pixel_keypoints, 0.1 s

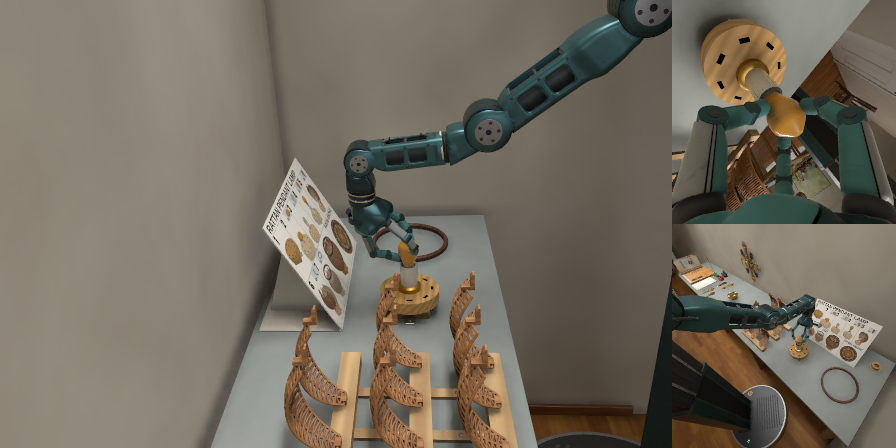R 157 55 1439, 68 64 36, 73 -64 -25, 40, tips 0 -27 151, 25 15 152, -25 14 151. Base. Camera 855, -7 -89 -44

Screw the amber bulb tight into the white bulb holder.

R532484502560545499575525501t500512495i478492491m521492491 B500500500
